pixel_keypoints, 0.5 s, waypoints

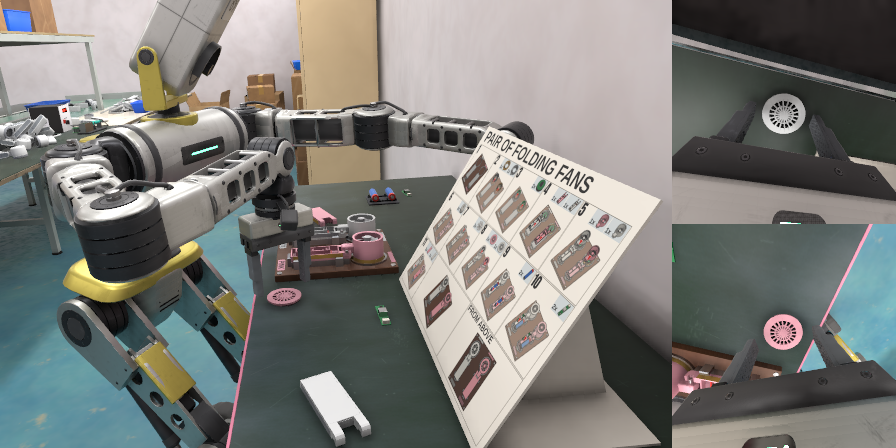R -90 95 860, 5 94 33, -83 23 -51, 76. L 347 47 984, 17 93 33, 7 32 -94, 76. Base. Camera 1155, -5 -94 -33

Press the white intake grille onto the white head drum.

L675445499686545513672524488 B500500500
